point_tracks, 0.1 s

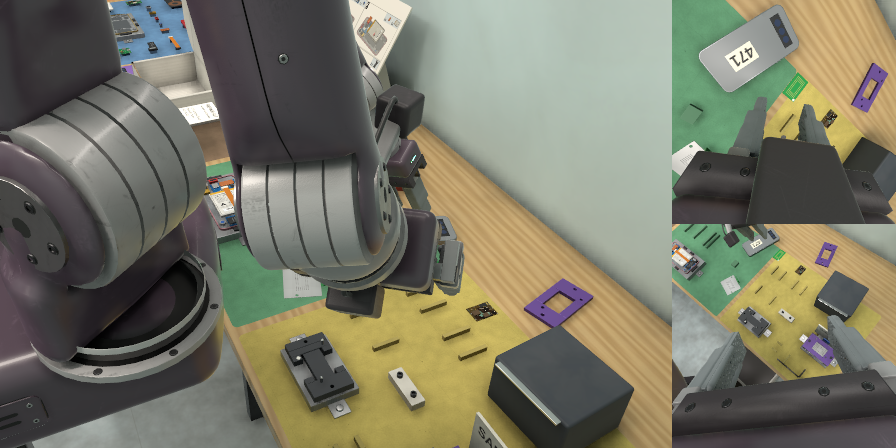R 42 35 525, 23 21 95, 96 12 -26, 94. L 109 -25 973, 40 64 65, 79 12 -60, 39. Base. Camera 674, 0 -80 -60
0: (356.3, 238.7, 0.411)
1: (319.6, 256.6, 0.540)
2: (456.3, 275.9, 0.511)
10: (379.4, 149.5, 0.894)
11: (424.6, 208.7, 0.955)
12: (390.9, 204.6, 0.990)
base: (0.000, 0.000, 0.000)

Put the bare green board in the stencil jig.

0: (356.9, 238.9, 0.412)
1: (320.1, 256.6, 0.541)
2: (456.7, 275.9, 0.511)
10: (400.2, 163.2, 0.901)
11: (439.8, 225.3, 0.960)
12: (410.8, 213.0, 1.001)
base: (0.000, 0.000, 0.001)
